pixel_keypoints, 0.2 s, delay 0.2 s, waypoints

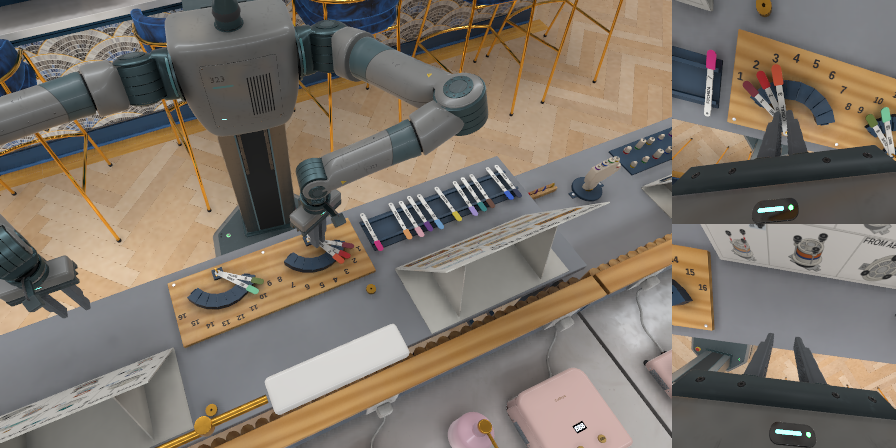R -589 187 1006, -1 54 84, -92 34 -22, 38. L -48 41 1171, -1 53 85, -67 62 -40, 10. Base. Camera 1067, 1 -53 -85

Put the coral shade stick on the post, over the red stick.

R210589500 L479486504478528506484520502 B500500500
